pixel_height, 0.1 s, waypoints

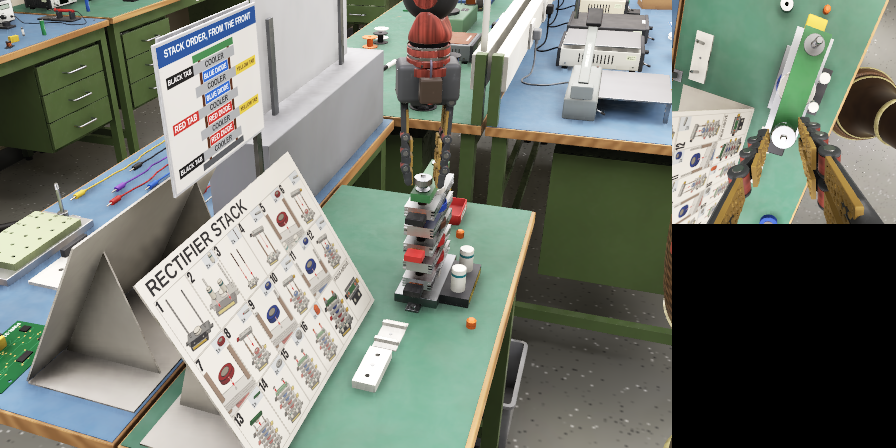R 129 459 1017, 0 100 0, 100 0 1, 35. Camera 703, -1 48 88, 100 2 0

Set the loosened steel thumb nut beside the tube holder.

R423170244500555500500
